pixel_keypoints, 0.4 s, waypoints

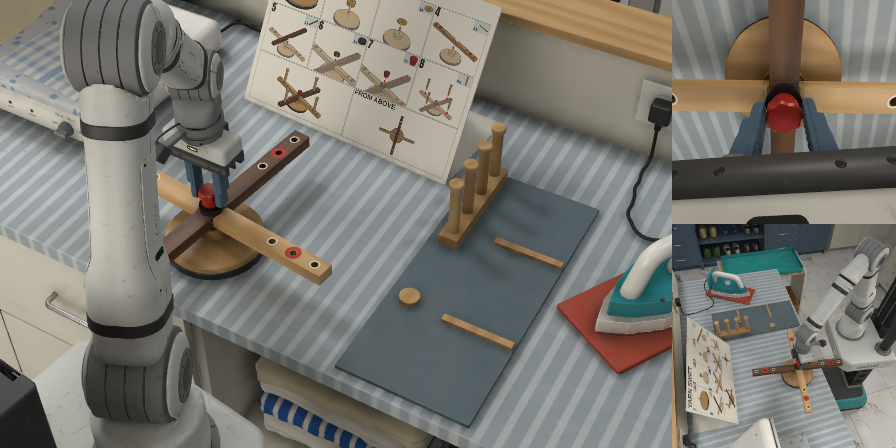R -191 -47 1689, 2 71 71, -85 -36 38, 34. Camera 1261, -2 -71 -70

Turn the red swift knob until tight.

R365362500378456503368448496
